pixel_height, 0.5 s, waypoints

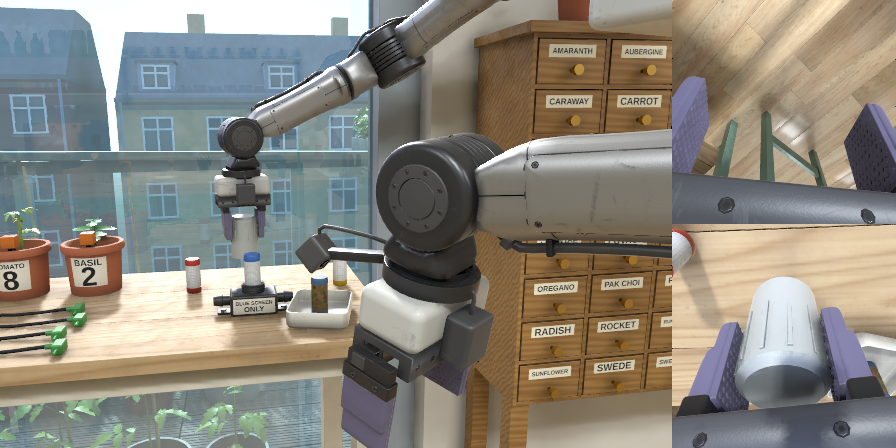R -174 209 1013, 0 100 1, 95 0 32, 48. L 56 219 404, -11 98 17, 69 -5 72, 94. Base. Camera 331, 0 19 98, 100 1 0

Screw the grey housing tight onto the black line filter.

R247212168498393499491 L407396112 B500500500
